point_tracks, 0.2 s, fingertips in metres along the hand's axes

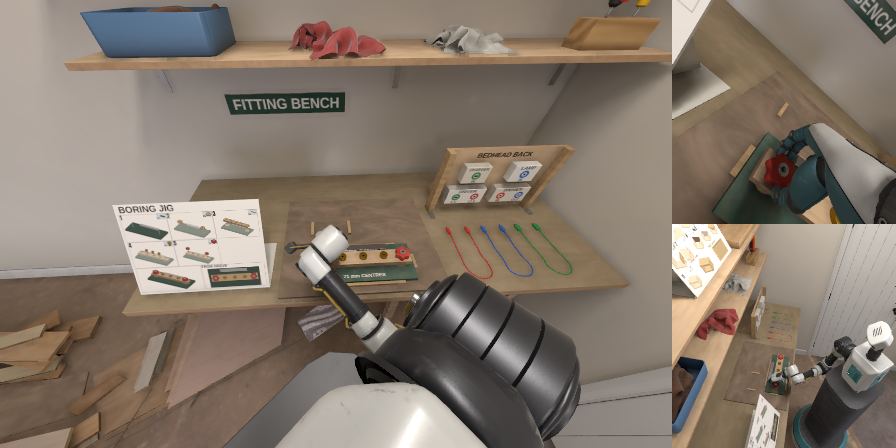R -42 107 760, 0 69 72, -14 -72 68, 39, tips 9 17 124, 25 72 125, 5 72 125, -10 43 56, -22 42 51. Base. Head -42 46. Camera 699, 0 -69 -72
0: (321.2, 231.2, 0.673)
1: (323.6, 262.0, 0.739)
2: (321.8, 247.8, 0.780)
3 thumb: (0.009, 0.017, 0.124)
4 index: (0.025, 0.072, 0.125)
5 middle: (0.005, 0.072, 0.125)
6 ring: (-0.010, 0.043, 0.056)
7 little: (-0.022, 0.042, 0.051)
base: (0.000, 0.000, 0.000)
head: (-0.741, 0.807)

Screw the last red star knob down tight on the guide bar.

0: (320.8, 231.3, 0.673)
1: (322.0, 260.3, 0.744)
2: (323.2, 249.6, 0.775)
3 thumb: (0.021, 0.053, 0.113)
4 index: (0.022, 0.054, 0.120)
5 middle: (0.005, 0.055, 0.119)
6 ring: (-0.011, 0.042, 0.056)
